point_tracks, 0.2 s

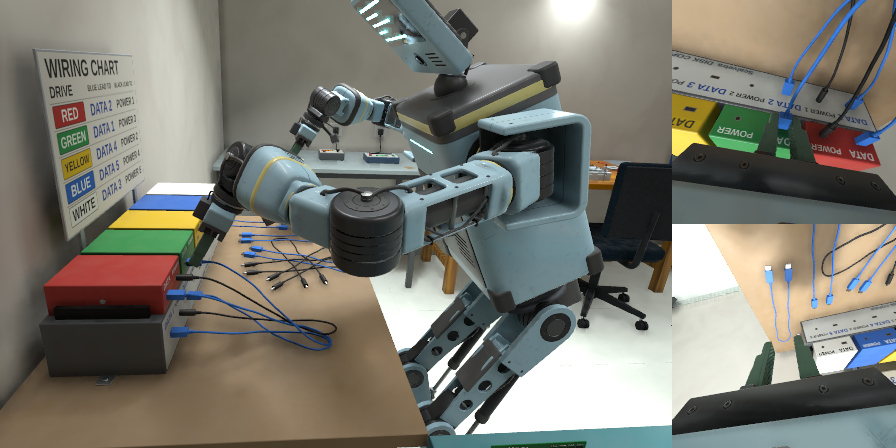R -145 -194 1340, -55 81 23, 11 34 -93, 28. L -267 64 839, -52 82 23, 11 33 -94, 16. Base. Camera 1288, 5 -94 -34
0: (308.4, 126.1, 1.313)
1: (287.5, 158.1, 1.363)
2: (287.7, 161.3, 1.318)
10: (225.0, 204.3, 0.811)
11: (194.3, 260.1, 0.823)
12: (197.8, 252.6, 0.856)
base: (0.000, 0.000, 0.000)

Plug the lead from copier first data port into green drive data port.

0: (307.6, 126.4, 1.313)
1: (286.9, 158.4, 1.363)
2: (287.0, 161.6, 1.318)
10: (218.6, 204.9, 0.811)
11: (187.6, 258.5, 0.829)
12: (189.7, 254.2, 0.847)
